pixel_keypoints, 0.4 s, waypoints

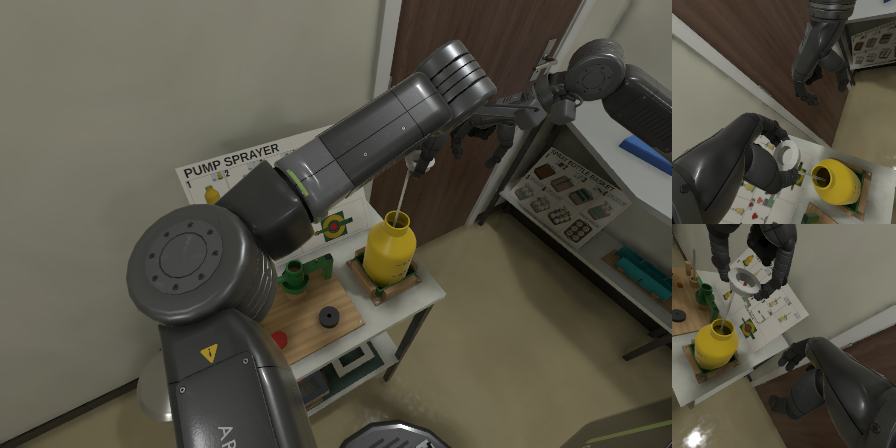R 279 -135 652, -4 65 76, -86 -41 31, 46, tips 15 16 124, 24 77 125, 6 77 125, -10 40 66, -21 39 60. L 144 -110 563, -6 58 81, -18 79 -58, 34, tips 15 -21 124, 24 -71 125, 7 -69 125, -10 -43 56, -22 -42 51. Base. Camera 703, 3 -64 -76

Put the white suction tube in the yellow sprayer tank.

R661315501654408499619390502t500500500i500499500m500500500r500500499l501500500 L584377620568465605570442588t501489498i499505499m500504499r500500500l501501501 B500500500
